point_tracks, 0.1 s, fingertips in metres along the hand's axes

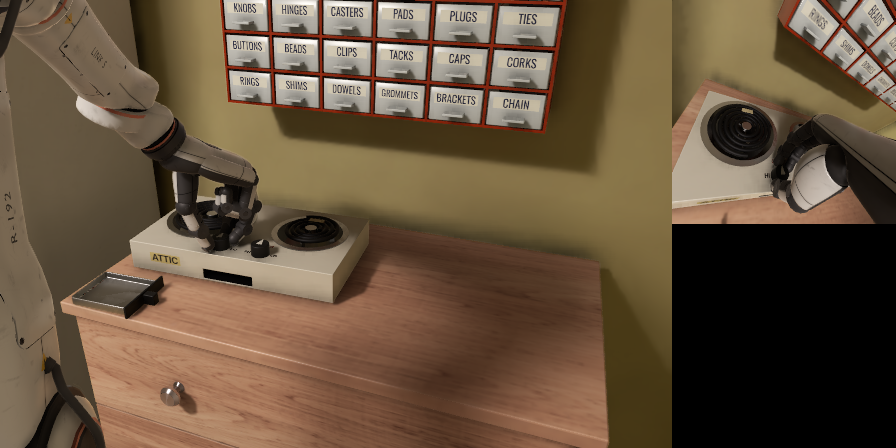R -192 19 946, 0 90 44, 75 -29 59, 19, tips 21 46 176, 34 86 177, 9 88 177, -15 61 79, -31 59 72. Base. Camera 505, 0 -90 -43
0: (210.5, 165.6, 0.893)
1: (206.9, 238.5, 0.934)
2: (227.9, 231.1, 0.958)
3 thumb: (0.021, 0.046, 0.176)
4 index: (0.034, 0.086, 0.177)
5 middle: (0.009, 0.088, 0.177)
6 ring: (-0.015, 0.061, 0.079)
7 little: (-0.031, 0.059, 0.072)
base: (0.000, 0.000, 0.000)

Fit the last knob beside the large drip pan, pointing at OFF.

0: (211.2, 178.2, 0.900)
1: (211.3, 248.8, 0.944)
2: (224.4, 244.1, 0.959)
3 thumb: (0.023, 0.073, 0.166)
4 index: (0.032, 0.073, 0.173)
5 middle: (0.008, 0.076, 0.172)
7 little: (-0.030, 0.059, 0.073)
